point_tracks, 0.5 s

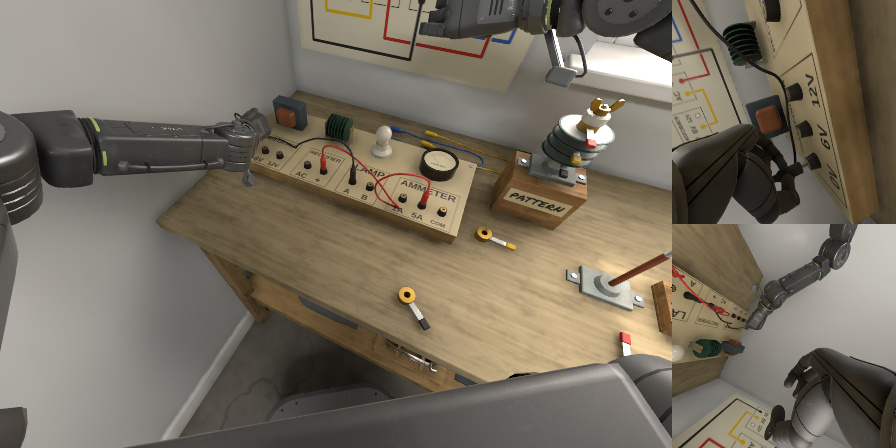R 156 -281 398, -12 -49 86, -99 11 -7, 14, tips 14 21 91, 14 58 91, 5 37 62, -8 34 56, -18 33 50. L -213 -219 666, -61 -23 76, -72 56 -41, 2, tips 15 -28 91, 15 -48 92, 5 -37 53, -8 -36 47, -18 -35 43. Base. Camera 482, 0 -58 -81
0: (495.0, 13.4, 0.294)
1: (454.9, 25.9, 0.399)
2: (432.1, 27.2, 0.396)
3: (0.014, 0.021, 0.091)
4: (0.014, 0.058, 0.091)
5: (0.005, 0.037, 0.062)
6: (-0.008, 0.034, 0.056)
7: (-0.018, 0.033, 0.050)
10: (267.3, 130.5, 0.575)
11: (242.2, 133.6, 0.662)
12: (249.9, 129.7, 0.670)
13: (0.015, -0.028, 0.091)
14: (0.015, -0.048, 0.092)
15: (0.005, -0.037, 0.053)
16: (-0.008, -0.036, 0.047)
17: (-0.018, -0.035, 0.043)
base: (0.000, 0.000, 0.000)

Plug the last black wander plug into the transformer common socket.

0: (495.1, 13.5, 0.294)
1: (455.1, 26.0, 0.399)
2: (432.1, 27.3, 0.396)
3: (0.015, 0.020, 0.090)
6: (-0.008, 0.034, 0.055)
7: (-0.018, 0.033, 0.049)
10: (266.5, 135.1, 0.580)
11: (243.0, 136.9, 0.669)
12: (249.9, 133.0, 0.676)
13: (0.018, -0.053, 0.074)
14: (0.021, -0.024, 0.070)
16: (-0.008, -0.035, 0.047)
17: (-0.018, -0.034, 0.044)
base: (0.000, 0.000, 0.001)
